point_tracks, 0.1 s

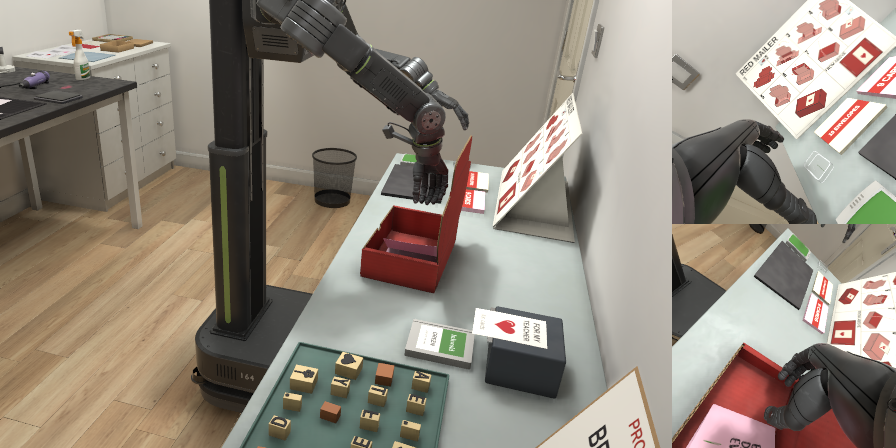R 188 -57 1318, -17 98 9, 48 0 88, 35, tips 12 15 104, 17 63 105, 4 63 105, -11 63 102, -23 65 91. L 346 -295 1816, 15 92 36, -92 0 38, 81, tips 13 10 103, 18 -89 104, 3 -89 105, -10 -90 102, -24 -88 86. Base. Camera 1430, 5 -90 -44
0: (429.2, 144.1, 1.307)
1: (414.9, 197.1, 1.293)
2: (423.6, 198.0, 1.342)
3: (0.012, 0.015, 0.104)
4: (0.017, 0.063, 0.105)
5: (0.004, 0.063, 0.105)
6: (-0.011, 0.063, 0.102)
7: (-0.023, 0.065, 0.091)
10: (444.7, 87.5, 1.773)
11: (431.6, 127.7, 1.835)
12: (464.3, 125.8, 1.796)
13: (0.013, 0.010, 0.103)
14: (0.018, -0.089, 0.104)
15: (0.003, -0.089, 0.105)
16: (-0.010, -0.090, 0.102)
17: (-0.024, -0.088, 0.086)
base: (0.000, 0.000, 0.000)

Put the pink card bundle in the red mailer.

0: (427.0, 138.7, 1.293)
1: (412.9, 193.4, 1.301)
2: (425.3, 191.0, 1.345)
3: (0.013, 0.015, 0.105)
4: (0.017, 0.064, 0.106)
7: (-0.023, 0.066, 0.091)
10: (448.2, 90.0, 1.764)
11: (434.1, 130.1, 1.826)
12: (467.1, 128.7, 1.789)
15: (0.003, -0.090, 0.105)
16: (-0.010, -0.091, 0.102)
